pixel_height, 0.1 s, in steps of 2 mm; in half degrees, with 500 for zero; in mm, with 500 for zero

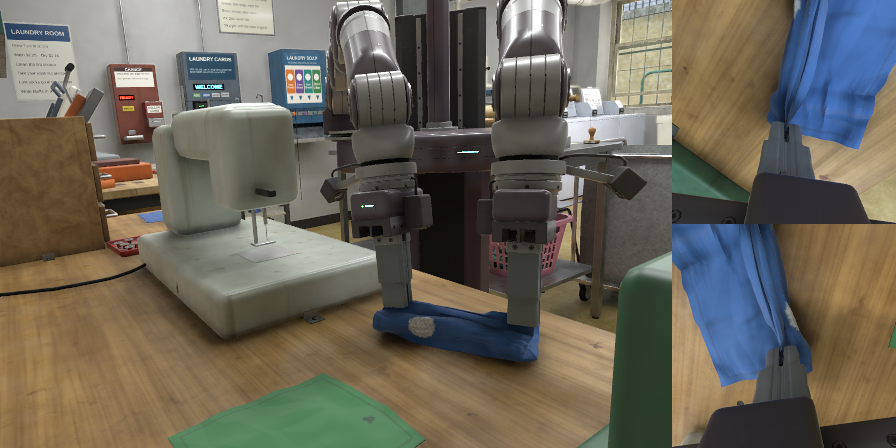R 60 202 525, 4 99 -16, -54 -11 -83, 2. L 180 200 455, -7 98 -17, 48 19 86, 2. Camera 1029, -1 21 98, 100 6 0

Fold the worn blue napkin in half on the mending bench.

R400294412504500501502 L524310412504499498502
